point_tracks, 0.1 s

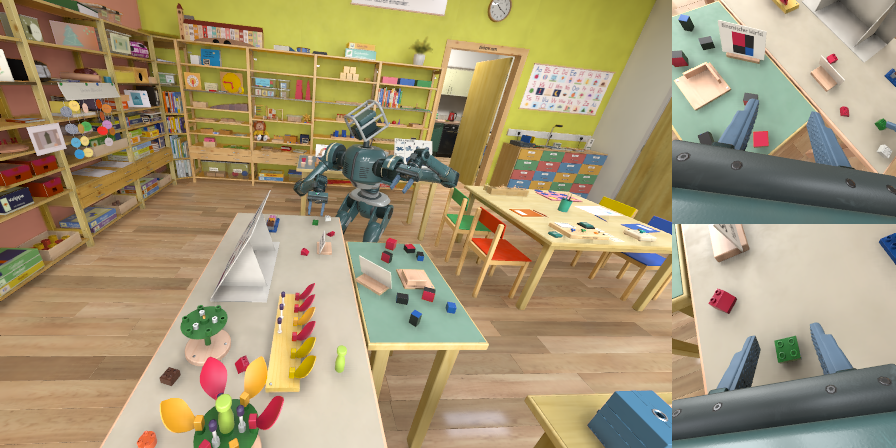R -113 -59 1543, -12 94 -33, -99 -11 5, 58. L 289 -164 1295, -57 79 -21, -71 -35 61, 56. Base. Camera 695, 9 -90 -44
0: (317.6, 192.6, 1.583)
1: (321.5, 213.0, 1.541)
2: (307.5, 211.5, 1.545)
10: (410.8, 168.0, 1.320)
11: (390.5, 185.2, 1.318)
12: (404.5, 189.8, 1.272)
base: (0.000, 0.000, 0.000)

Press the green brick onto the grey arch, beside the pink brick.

0: (317.5, 193.3, 1.584)
1: (320.8, 213.6, 1.543)
2: (308.2, 212.3, 1.546)
10: (410.8, 168.1, 1.321)
11: (390.6, 185.3, 1.318)
12: (404.5, 189.8, 1.272)
